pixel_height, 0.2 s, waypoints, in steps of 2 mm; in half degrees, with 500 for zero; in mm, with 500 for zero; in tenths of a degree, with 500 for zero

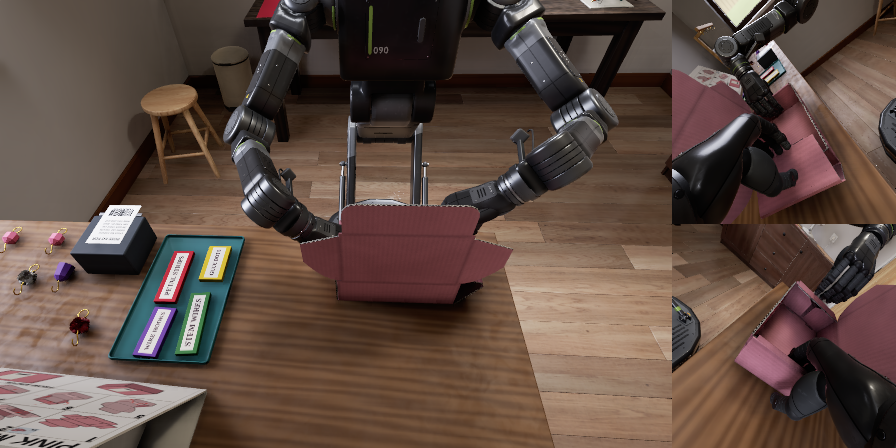R -22 641 479, 4 100 -1, 100 -4 -2, 27, tips 15 26 124, 21 68 126, 4 68 125, -13 68 121, -27 70 110. L 207 567 485, -8 100 0, 100 8 -2, 29, tips 15 -25 124, 21 -69 126, 4 -69 125, -13 -70 122, -27 -71 109. Base. Camera 1454, -3 74 67, 100 4 0

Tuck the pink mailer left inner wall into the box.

R337261406501501500496t500502501i500498500m500498500r500498500l500498500 L458233444501501509507t500505500i500496500m500496500r500495500l500495500 B500501500
